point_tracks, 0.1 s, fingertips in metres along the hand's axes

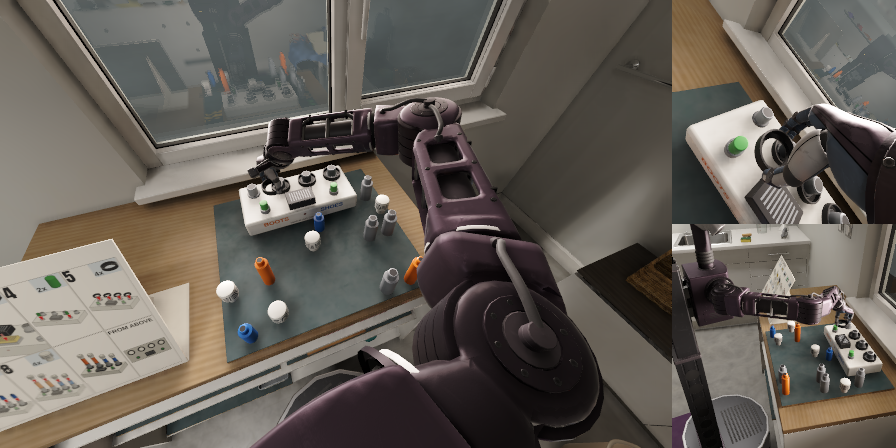R -173 -108 646, 0 62 79, -64 -60 48, 52, tips 13 8 104, 20 73 106, 5 72 105, -8 35 47, -18 35 42. Base. Head -37 51. Camera 592, 0 -61 -79
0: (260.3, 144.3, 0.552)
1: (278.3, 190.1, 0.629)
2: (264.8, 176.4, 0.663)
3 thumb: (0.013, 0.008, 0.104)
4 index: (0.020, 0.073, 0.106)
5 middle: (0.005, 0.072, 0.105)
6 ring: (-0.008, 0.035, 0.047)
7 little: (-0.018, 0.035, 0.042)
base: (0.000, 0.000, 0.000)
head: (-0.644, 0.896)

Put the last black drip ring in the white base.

0: (241.3, 141.0, 0.571)
1: (259.8, 184.2, 0.653)
2: (249.8, 173.7, 0.680)
3 thumb: (0.014, 0.020, 0.103)
4 index: (0.019, 0.067, 0.106)
5 middle: (0.005, 0.064, 0.104)
6 ring: (-0.008, 0.034, 0.048)
